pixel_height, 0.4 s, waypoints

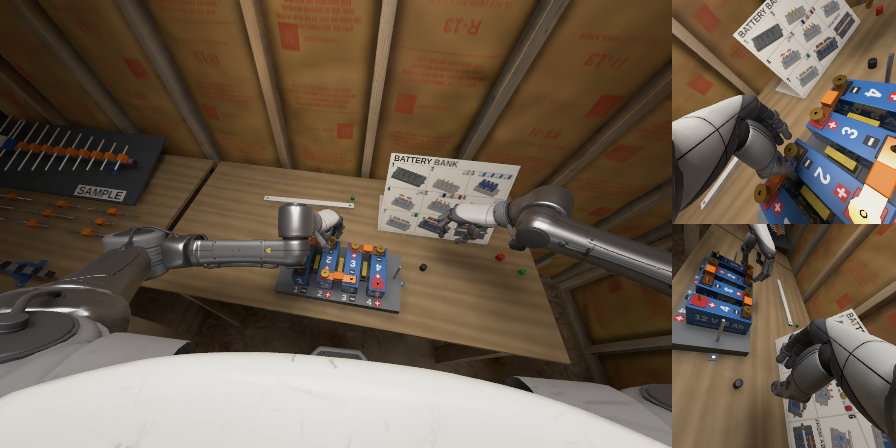R 340 567 349, 0 100 1, -78 -1 63, 29, tips 15 28 134, 26 73 135, 7 73 135, -11 44 71. L -15 620 372, 0 100 -1, -58 -1 -81, 28, tips 15 -28 135, 25 -73 135, 7 -72 136, -11 -44 71. Base. Head 5 55. Camera 761, 0 82 57, 100 0 0

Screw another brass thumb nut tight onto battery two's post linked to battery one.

R450235193500500500499t500500500i500500501m500501500r500500499 L331239133502411502499t500500500i500500501r500500499 B500500500 E501500
